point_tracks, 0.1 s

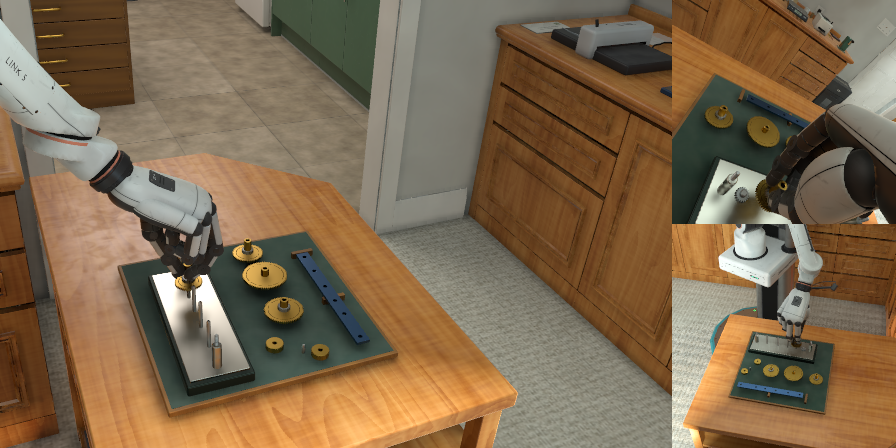R -237 65 1171, 0 83 55, 99 -9 14, 0, tips 21 56 176, 34 78 178, 8 75 177, -15 60 80, -31 59 72. Base. Camera 792, 7 -85 -53
0: (174.9, 199.2, 1.105)
1: (177.2, 265.0, 1.170)
2: (190.1, 263.8, 1.173)
3: (0.021, 0.056, 0.176)
4: (0.034, 0.078, 0.178)
5: (0.008, 0.075, 0.177)
6: (-0.015, 0.060, 0.080)
7: (-0.031, 0.059, 0.072)
base: (0.000, 0.000, 0.000)

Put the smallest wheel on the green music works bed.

0: (175.0, 202.6, 1.108)
1: (177.3, 268.0, 1.173)
2: (190.2, 266.8, 1.176)
3: (0.024, 0.065, 0.173)
4: (0.032, 0.069, 0.174)
5: (0.009, 0.074, 0.177)
6: (-0.014, 0.060, 0.079)
7: (-0.030, 0.059, 0.072)
